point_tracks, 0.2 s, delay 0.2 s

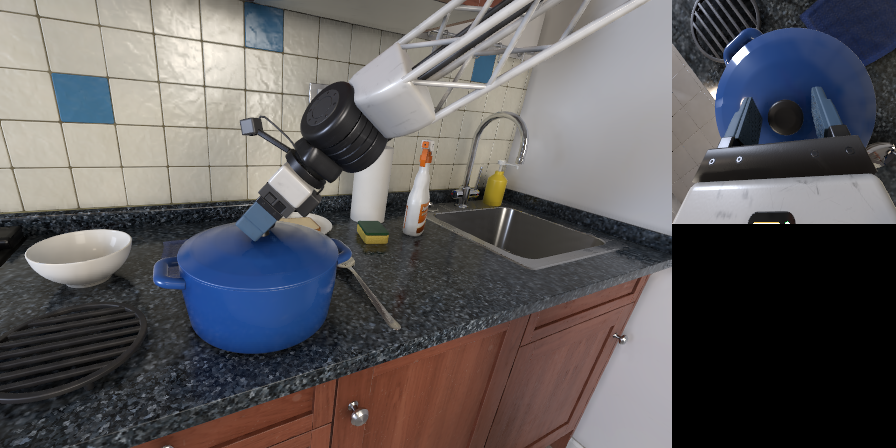R -121 -8 493, -71 65 27, 5 -35 94, 62. Camera 338, 8 -93 -35
0: (310.1, 163.1, 0.461)
1: (249.1, 227.3, 0.455)
2: (263.8, 209.6, 0.532)

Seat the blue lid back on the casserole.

0: (345.8, 109.6, 0.433)
1: (278.7, 179.7, 0.412)
2: (293.5, 164.4, 0.519)
